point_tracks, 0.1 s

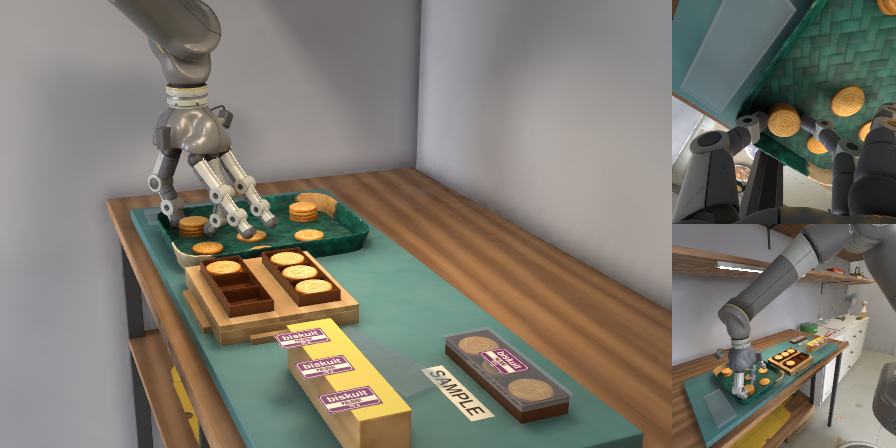R -217 -9 1316, 0 95 33, 86 17 -49, 42, tips 0 -33 176, 30 121 160, 0 31 178, -30 124 157. Base. Camera 467, 0 -95 -33
0: (189.1, 140.4, 1.277)
1: (177.7, 213.7, 1.331)
2: (209.0, 220.4, 1.301)
3: (0.000, -0.033, 0.176)
4: (0.030, 0.121, 0.160)
5: (0.000, 0.031, 0.178)
6: (-0.030, 0.124, 0.157)
base: (0.000, 0.000, 0.000)

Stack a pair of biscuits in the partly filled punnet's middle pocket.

0: (189.0, 139.0, 1.276)
1: (181.5, 213.3, 1.327)
2: (204.9, 218.3, 1.304)
3: (0.000, -0.030, 0.175)
4: (0.030, 0.120, 0.161)
5: (0.000, 0.025, 0.176)
6: (-0.030, 0.120, 0.161)
